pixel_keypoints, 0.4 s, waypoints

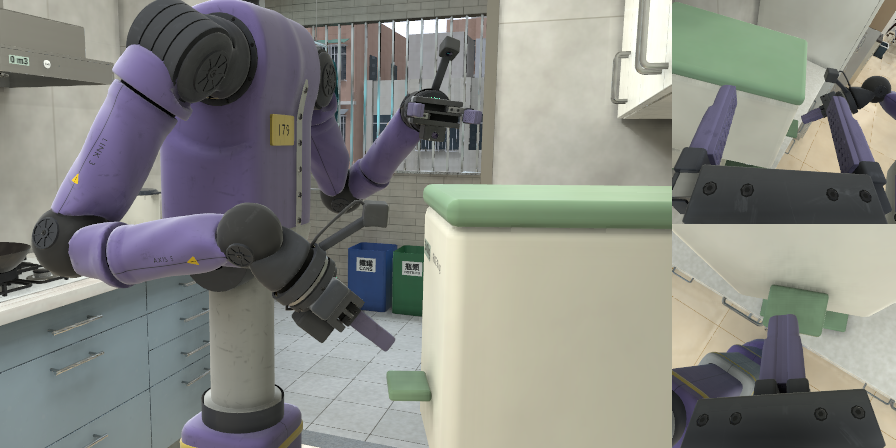R 47 120 650, 74 61 29, 26 14 -96, 0. L 150 -149 831, 7 21 -98, -99 -10 -9, 68. Camera 490, 1 -99 -14

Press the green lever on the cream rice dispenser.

R475602504555693507564705501
